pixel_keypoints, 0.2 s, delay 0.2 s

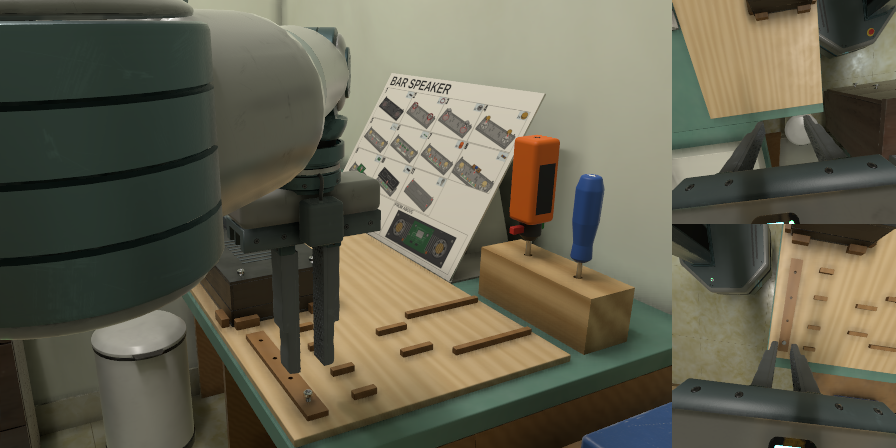R -27 121 596, 0 95 31, 89 -14 43, 23. L -335 -205 1334, 1 95 31, -90 14 -42, 70. Base. Camera 1167, -1 -95 -31

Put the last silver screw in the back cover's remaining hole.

R468528507 L337268500 B500500500
